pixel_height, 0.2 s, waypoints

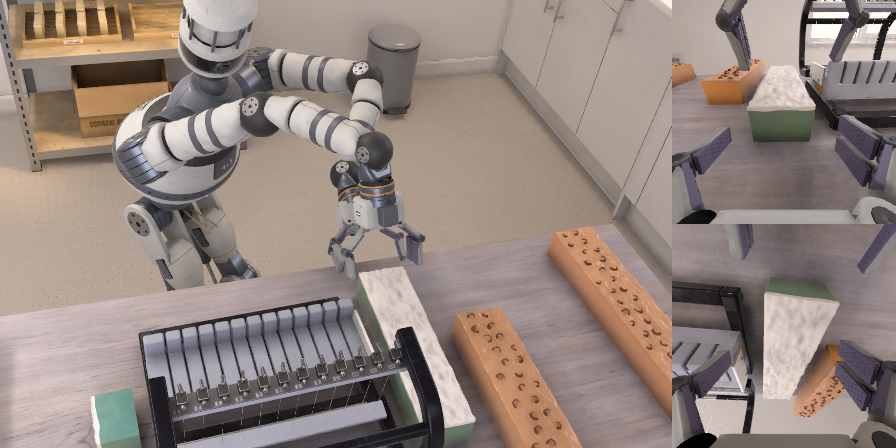R 171 1005 990, 17 90 -40, 92 0 39, 120. L 161 1073 1074, 26 21 -94, -97 0 -26, 120. Camera 1122, 5 67 74, 100 -8 0

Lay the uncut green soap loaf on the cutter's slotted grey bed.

R383268118500500500500 L372261050499499500500
